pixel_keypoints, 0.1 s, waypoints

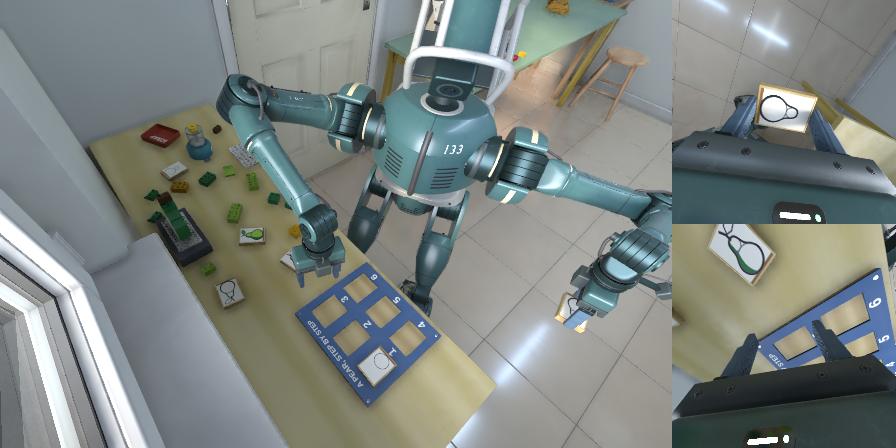R -42 130 818, -4 63 77, 95 -23 23, 76. L 519 184 726, 2 67 74, -61 60 -52, 72. Base. Camera 798, 5 -63 -78

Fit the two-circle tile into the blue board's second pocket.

R460505546444553544480541540 L770581499733647502742605496 B500500500
